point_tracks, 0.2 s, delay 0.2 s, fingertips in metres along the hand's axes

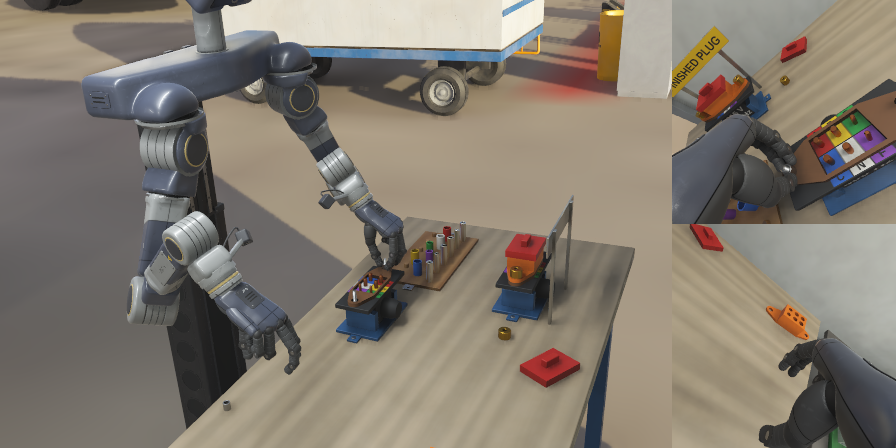R -110 221 1166, 7 91 40, 88 13 -45, 69, tips 15 5 125, 24 88 126, 6 89 126, -10 40 66, -21 39 60. L 108 85 1573, 7 91 40, -88 -13 46, 7, tips 15 -37 124, 24 -58 125, 6 -59 125, -10 -42 56, -22 -41 51. Base. Camera 1668, -7 -91 -40
0: (260.4, 293.2, 1.118)
1: (246.3, 350.8, 1.186)
2: (291.3, 362.6, 1.146)
3 thumb: (0.015, 0.005, 0.125)
4 index: (0.024, 0.088, 0.126)
5 middle: (0.006, 0.089, 0.126)
6 ring: (-0.010, 0.040, 0.066)
7 little: (-0.021, 0.039, 0.060)
10: (380.9, 211.8, 1.524)
11: (377.8, 260.3, 1.579)
12: (388.8, 262.2, 1.566)
13 thumb: (0.015, -0.037, 0.124)
14 index: (0.024, -0.058, 0.125)
15 middle: (0.006, -0.059, 0.125)
16 ring: (-0.010, -0.042, 0.056)
17 little: (-0.022, -0.041, 0.051)
base: (0.000, 0.000, 0.000)

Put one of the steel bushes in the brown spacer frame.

0: (260.9, 293.2, 1.118)
1: (246.5, 350.8, 1.186)
2: (291.9, 362.7, 1.146)
4 index: (0.024, 0.089, 0.126)
7 little: (-0.022, 0.039, 0.060)
10: (380.2, 200.5, 1.513)
11: (373.0, 249.1, 1.572)
12: (392.3, 252.3, 1.550)
13 thumb: (0.015, -0.026, 0.124)
14 index: (0.024, -0.068, 0.125)
15 middle: (0.006, -0.068, 0.125)
16 ring: (-0.010, -0.041, 0.060)
17 little: (-0.022, -0.039, 0.056)
